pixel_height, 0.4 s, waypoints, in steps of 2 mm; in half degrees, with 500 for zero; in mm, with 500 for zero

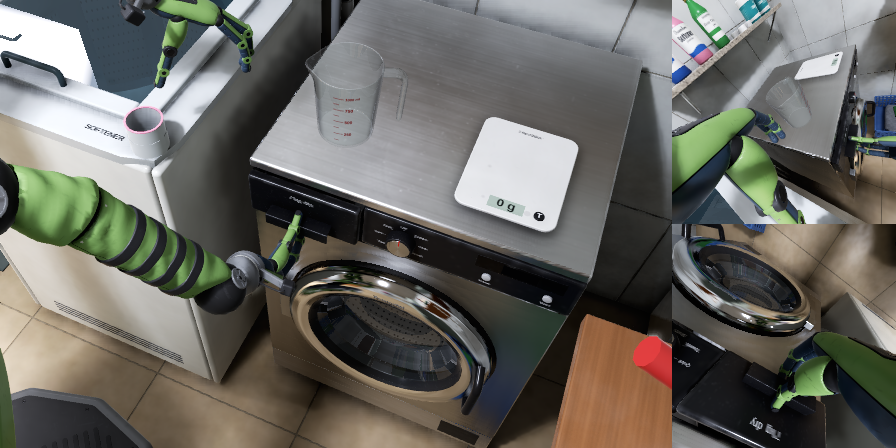R -48 946 711, 40 0 92, 0 100 0, 14, tips 15 30 147, 23 60 144, 6 58 143. L -196 703 827, 0 100 0, -93 0 -37, 118, tips 15 27 141, 23 -110 144, 6 -110 144. Camera 1712, 2 80 60, 100 -2 0

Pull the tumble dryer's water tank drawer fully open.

R272263382500500501486t502515499i498484494m500495498 L201071504500500500500
